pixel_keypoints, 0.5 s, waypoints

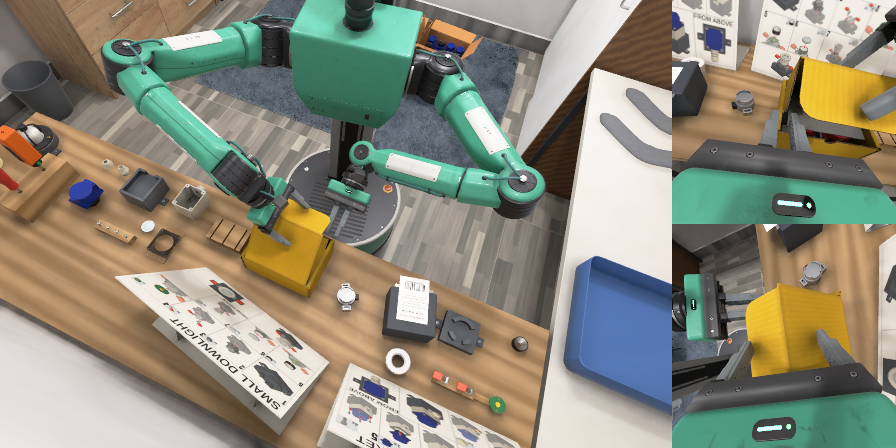R -101 -2 892, 49 48 73, -41 86 -29, 94. L -7 17 944, -40 92 -3, -91 -39 14, 16. Base. Camera 964, 5 -47 -88

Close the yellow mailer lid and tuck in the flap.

R427459501467470500448526503 L516442499492501498504510498 B500500500
